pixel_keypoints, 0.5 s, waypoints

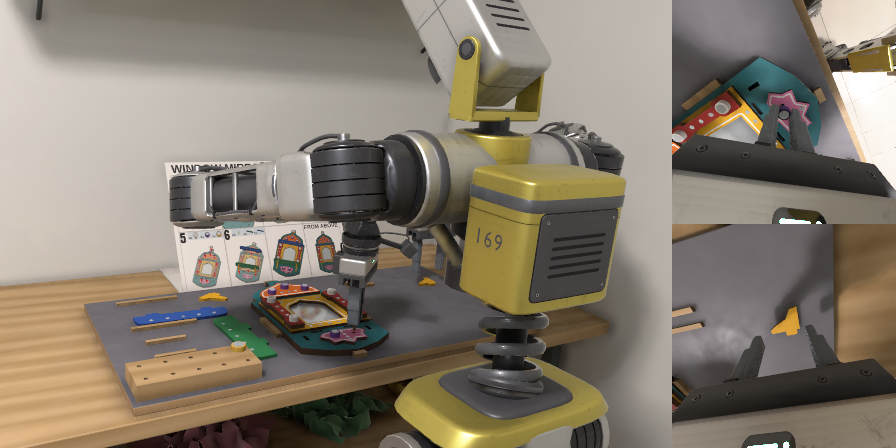R 215 98 1499, -7 97 24, 86 -6 50, 58. L 35 165 1157, -7 97 24, -26 21 -94, 16. Base. Camera 509, 7 -97 -25

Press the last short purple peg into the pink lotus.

R595487500 L523549503517646510519640497 B500500500
